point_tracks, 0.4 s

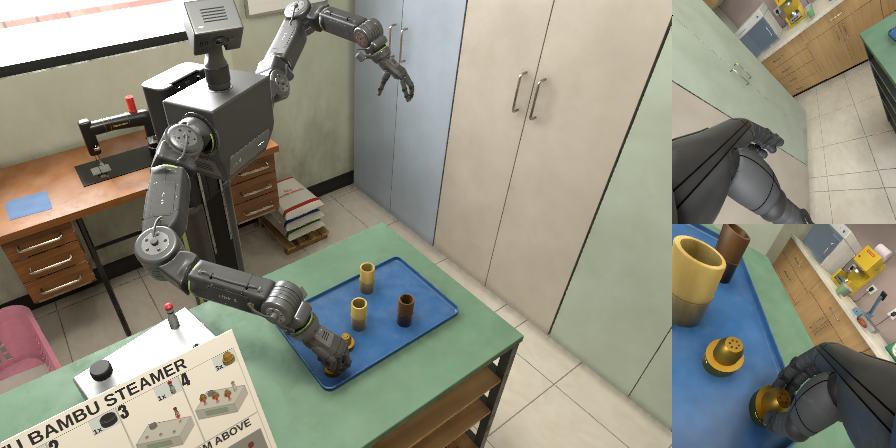R -7 304 1064, 2 79 62, 96 16 -24, 20, tips 13 21 104, 20 54 105, 5 53 105, -8 34 54, -18 33 49. L 182 -406 1536, 2 79 62, -89 -27 36, 81, tips 13 10 103, 18 -89 104, 3 -90 105, -11 -90 102, -24 -88 86. Base. Camera 929, -2 -79 -62
0: (330.3, 326.0, 0.990)
1: (323.0, 359.9, 1.069)
2: (340.4, 364.1, 1.060)
3: (0.013, 0.021, 0.104)
4: (0.020, 0.054, 0.105)
5: (0.005, 0.053, 0.105)
6: (-0.008, 0.034, 0.054)
7: (-0.018, 0.033, 0.049)
10: (395.1, 56.5, 1.462)
11: (378.0, 91.7, 1.555)
12: (407.8, 97.1, 1.518)
13: (0.013, 0.010, 0.103)
14: (0.018, -0.089, 0.104)
15: (0.003, -0.090, 0.105)
16: (-0.011, -0.090, 0.102)
17: (-0.024, -0.088, 0.086)
base: (0.000, 0.000, 0.000)

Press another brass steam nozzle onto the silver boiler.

0: (318.6, 317.7, 0.974)
1: (315.5, 353.4, 1.051)
2: (326.2, 356.0, 1.045)
3: (0.016, 0.050, 0.094)
4: (0.018, 0.039, 0.100)
5: (0.004, 0.040, 0.099)
6: (-0.008, 0.034, 0.051)
7: (-0.017, 0.033, 0.047)
10: (395.1, 56.5, 1.462)
11: (378.1, 91.7, 1.555)
12: (407.9, 97.1, 1.518)
